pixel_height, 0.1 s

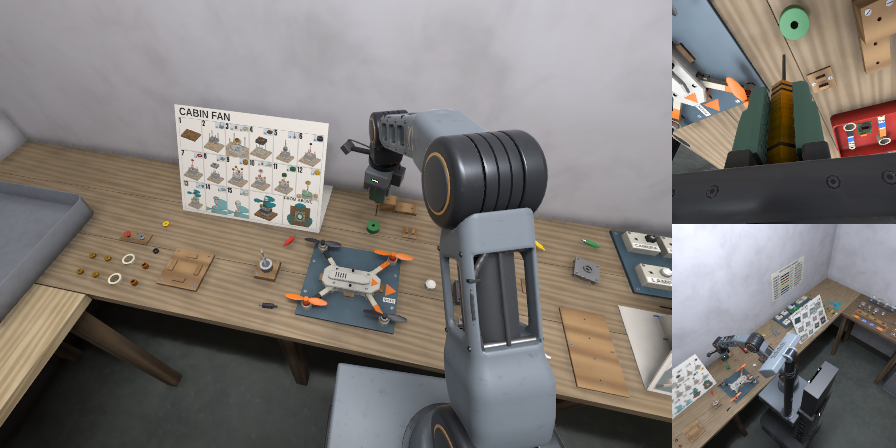R 106 581 548, 0 100 1, 45 -1 89, 17. Base. Head 8 52. Camera 748, 0 79 62, 100 0 0

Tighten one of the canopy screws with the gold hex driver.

R372204167499449500484 B500500500
